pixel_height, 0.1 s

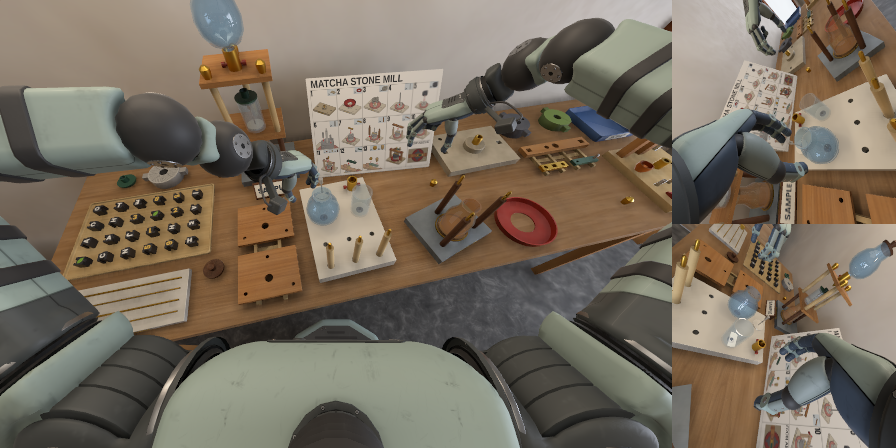R 214 363 421, 0 100 1, -94 0 33, 64, tips 12 1 105, 20 78 105, 5 78 106, -8 34 55. L -73 380 299, 0 100 3, -66 3 -75, 40, tips 13 -13 104, 20 -66 105, 5 -66 105, -9 -34 56. Base. Head 0 60. Camera 625, 0 87 49, 100 0 0

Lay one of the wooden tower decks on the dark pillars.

R426143262500500500501t500500500i500500500m500500500r500500500 L301189246500500500499t500499500i500500500m500500500r500500500 B505559499 E501499
